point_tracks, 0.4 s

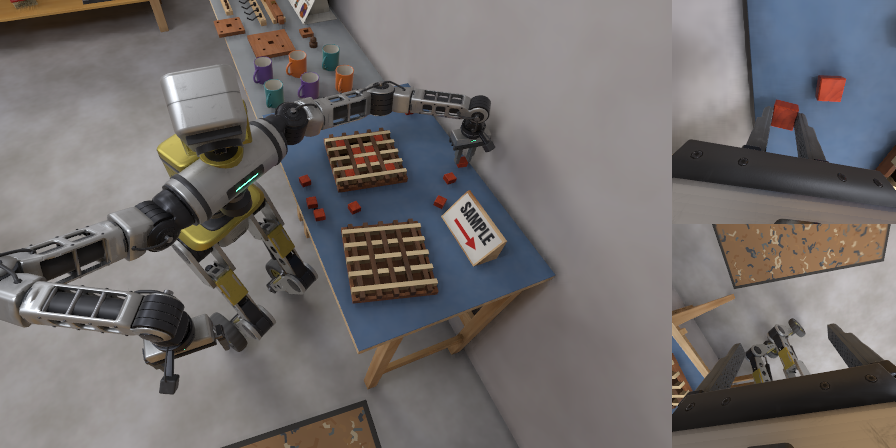R -281 260 770, -3 56 83, -94 28 -22, 110. L 424 -218 1290, 5 54 84, -98 18 -6, 30. Base. Camera 983, 3 -56 -83
0: (175.8, 334.3, 0.670)
1: (226.8, 342.2, 0.784)
2: (160.5, 365.1, 0.755)
10: (470.5, 131.0, 1.190)
11: (454.6, 159.0, 1.289)
12: (469.0, 156.4, 1.292)
base: (0.000, 0.000, 0.000)

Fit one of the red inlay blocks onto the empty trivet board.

0: (175.9, 334.3, 0.670)
1: (226.9, 342.2, 0.784)
2: (160.7, 365.0, 0.755)
10: (476.3, 118.4, 1.105)
11: (463.5, 148.6, 1.205)
12: (469.7, 147.6, 1.206)
